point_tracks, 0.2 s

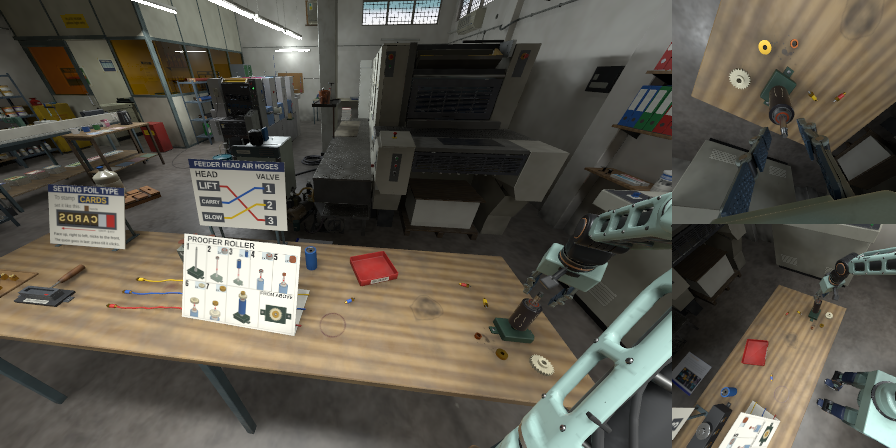R 590 199 642, 24 65 73, -68 -42 60, 48. Base. Camera 730, 0 -83 -56
0: (561.8, 272.2, 0.555)
1: (556.0, 300.1, 0.621)
2: (526.8, 285.6, 0.662)
base: (0.000, 0.000, 0.000)

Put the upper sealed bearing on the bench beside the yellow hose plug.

0: (555.2, 279.6, 0.569)
1: (550.5, 305.8, 0.636)
2: (522.3, 291.3, 0.676)
